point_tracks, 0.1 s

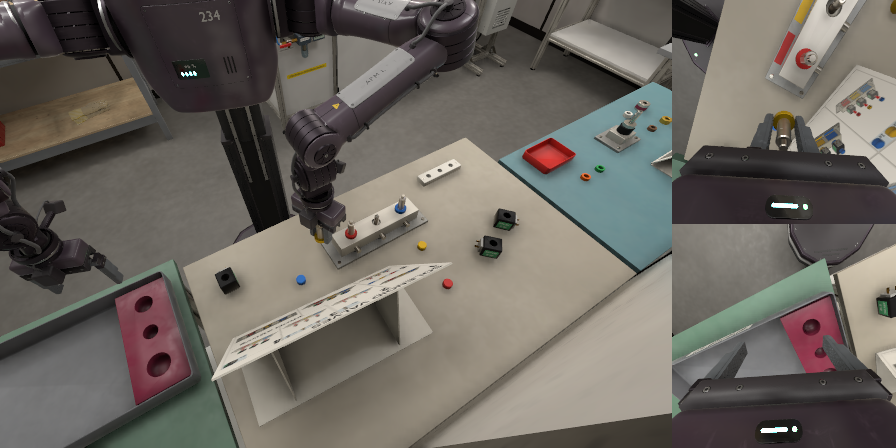R -518 121 686, 2 58 81, 98 -16 9, 110. L -35 24 770, 2 59 81, 81 46 -36, 30. Base. Camera 1620, -2 -58 -81
0: (43.9, 251.9, 0.588)
1: (53.0, 286.8, 0.680)
2: (118.8, 275.9, 0.692)
10: (316.7, 199.9, 0.673)
11: (328.7, 238.2, 0.761)
12: (311.6, 228.1, 0.779)
base: (0.000, 0.000, 0.000)

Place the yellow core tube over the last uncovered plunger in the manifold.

0: (43.9, 251.8, 0.589)
1: (53.1, 286.8, 0.680)
2: (118.9, 275.8, 0.692)
10: (341.6, 184.7, 0.686)
11: (346.0, 219.5, 0.782)
12: (337.8, 218.1, 0.785)
